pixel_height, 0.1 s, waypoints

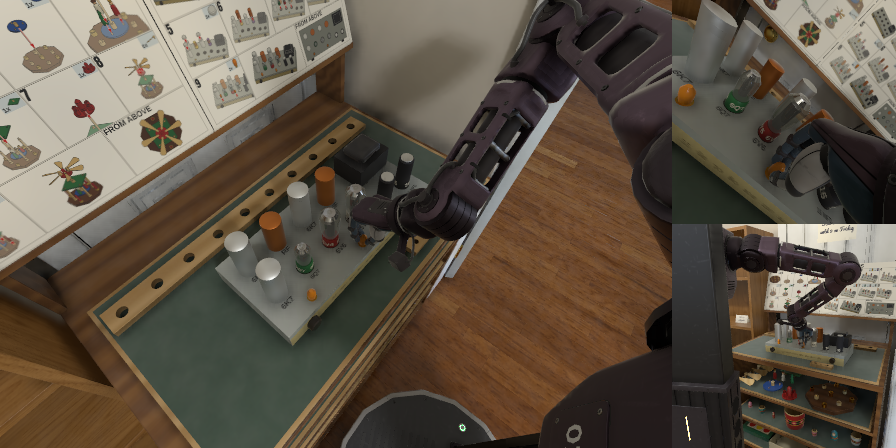R 46 532 332, -8 100 6, -76 -10 64, 7, tips 12 28 104, 20 46 105, 6 48 105, -8 36 47, -18 35 43. Base. Camera 614, -1 83 56, 100 1 0

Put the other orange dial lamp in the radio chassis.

R362240069500499500493t503523491i498490496m499490495r500499501l500500500 B500500500
